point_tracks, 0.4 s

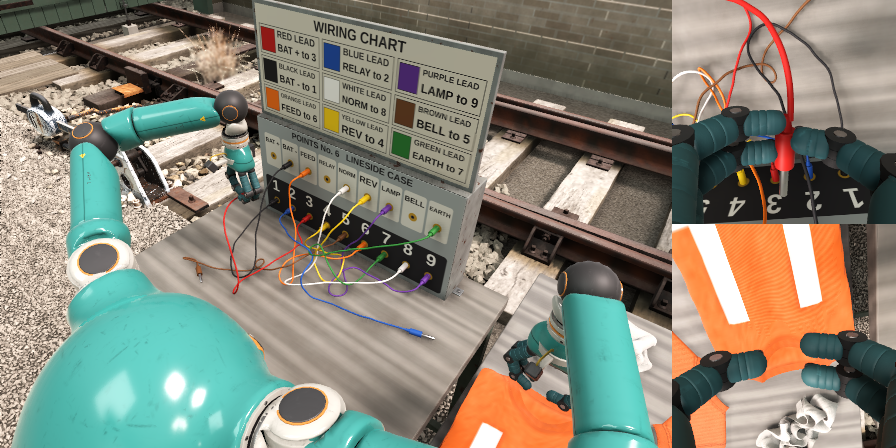R 327 270 751, -1 79 61, -66 -46 59, 21, tips 0 -20 129, 12 18 131, -12 19 130. L -226 -64 1144, 0 80 59, -65 -45 61, 4, tips 0 13 128, 12 -7 130, -12 -10 131. Base. Camera 1705, 1 -79 -62
0: (561.1, 343.0, 0.678)
1: (550.1, 399.0, 0.739)
2: (526.5, 381.7, 0.763)
3: (0.000, -0.020, 0.129)
4: (0.012, 0.018, 0.131)
5: (-0.012, 0.019, 0.130)
10: (236.8, 153.4, 1.073)
11: (240.5, 194.9, 1.151)
12: (245.7, 199.0, 1.137)
13: (0.000, 0.013, 0.128)
14: (0.012, -0.007, 0.130)
15: (-0.012, -0.010, 0.131)
base: (0.000, 0.000, 0.000)

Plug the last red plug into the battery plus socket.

0: (561.5, 342.8, 0.678)
1: (550.4, 398.8, 0.739)
2: (526.9, 381.6, 0.763)
3: (0.000, -0.020, 0.130)
4: (0.012, 0.019, 0.131)
5: (-0.012, 0.019, 0.131)
10: (241.8, 131.1, 1.151)
11: (244.3, 171.5, 1.229)
12: (249.3, 174.2, 1.219)
13: (0.000, -0.010, 0.111)
14: (0.012, 0.013, 0.116)
15: (-0.012, 0.013, 0.115)
